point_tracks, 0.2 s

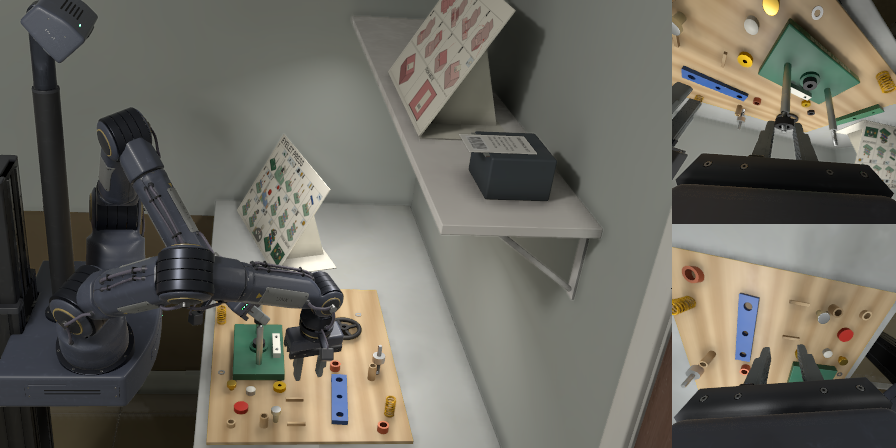R -58 312 1721, -14 79 60, -94 10 -34, 38. L -169 201 1802, 49 51 71, -57 -42 70, 26. Base. Camera 1190, 8 -88 -47
0: (314.2, 330.6, 1.649)
1: (320.2, 368.7, 1.731)
2: (294.3, 373.1, 1.712)
10: (227.0, 289.4, 1.717)
11: (253.3, 308.9, 1.818)
12: (263.9, 319.4, 1.786)
base: (0.000, 0.000, 0.000)

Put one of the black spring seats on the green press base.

0: (314.2, 330.6, 1.649)
1: (320.2, 368.8, 1.731)
2: (294.3, 373.1, 1.711)
10: (226.6, 297.4, 1.727)
11: (253.3, 316.8, 1.827)
12: (263.0, 326.5, 1.797)
